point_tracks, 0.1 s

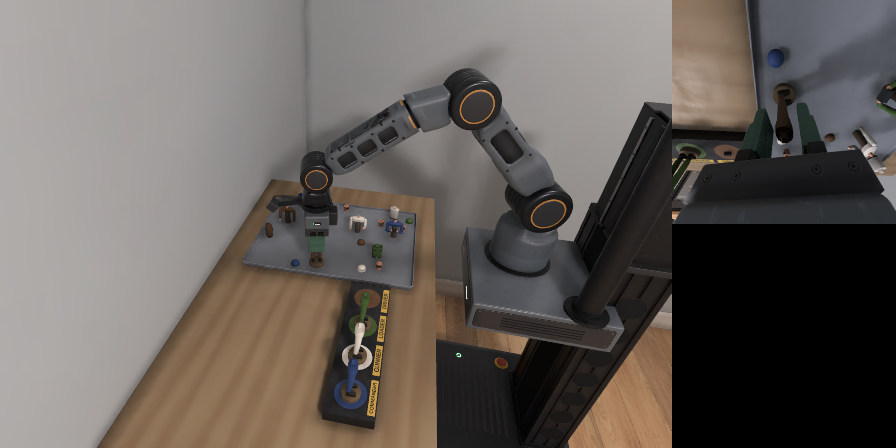R -47 42 989, -3 81 58, -6 -58 81, 32. Base. Camera 683, 3 -81 -58
0: (315.4, 198.0, 0.919)
1: (315.6, 247.2, 0.967)
2: (315.1, 233.8, 1.010)
base: (0.000, 0.000, 0.000)

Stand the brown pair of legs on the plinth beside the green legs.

0: (315.5, 198.1, 0.919)
1: (315.5, 243.1, 0.980)
2: (315.3, 237.9, 0.997)
base: (0.000, 0.000, -0.001)
